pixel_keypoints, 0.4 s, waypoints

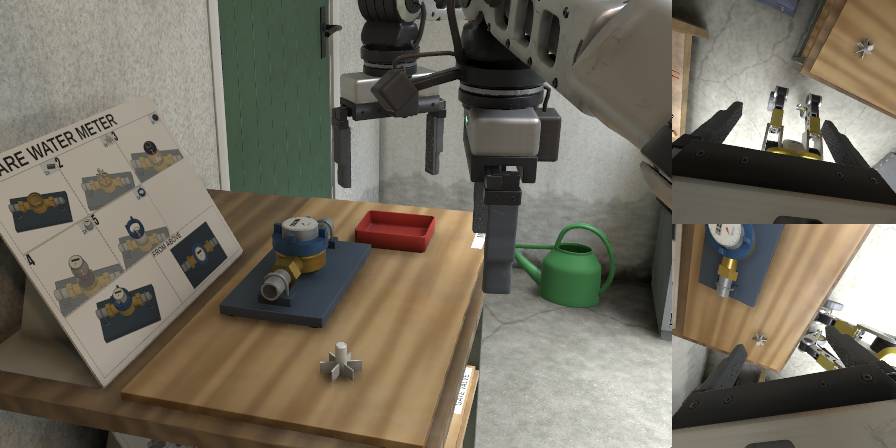R 66 -67 959, 2 93 37, 92 -16 35, 110. L 127 18 637, 1 93 37, 10 -37 92, 110. Base. Camera 526, -1 -93 -37

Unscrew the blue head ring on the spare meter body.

R528280535482411583576428485 L661317501 B499500500
